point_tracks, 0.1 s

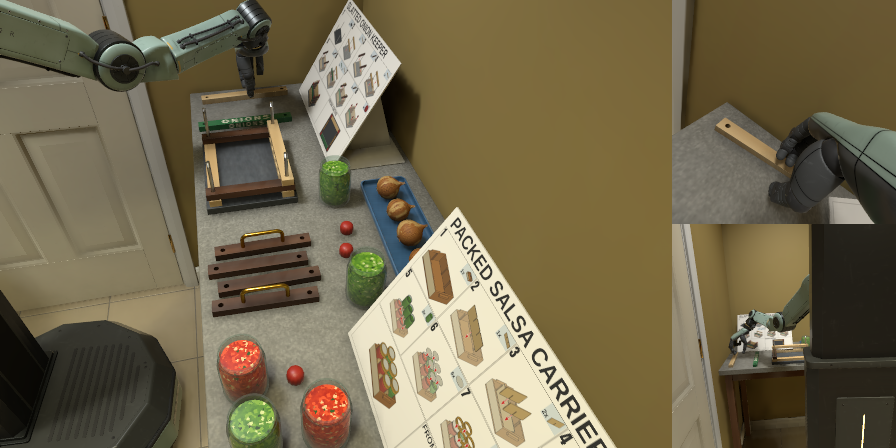R -248 -393 1382, -2 73 68, -23 -67 71, 35, tips 19 29 148, 30 83 150, 8 83 150, -14 49 80. Base. Camera 711, 2 -73 -68
0: (243.8, 44.3, 1.300)
1: (249.5, 90.1, 1.363)
2: (247.4, 81.2, 1.402)
3: (0.019, 0.029, 0.148)
4: (0.030, 0.083, 0.150)
5: (0.008, 0.083, 0.150)
6: (-0.014, 0.049, 0.080)
base: (0.000, 0.000, 0.000)

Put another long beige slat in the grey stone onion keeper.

0: (243.1, 43.1, 1.301)
1: (248.9, 89.0, 1.364)
2: (246.7, 80.1, 1.403)
4: (0.031, 0.083, 0.150)
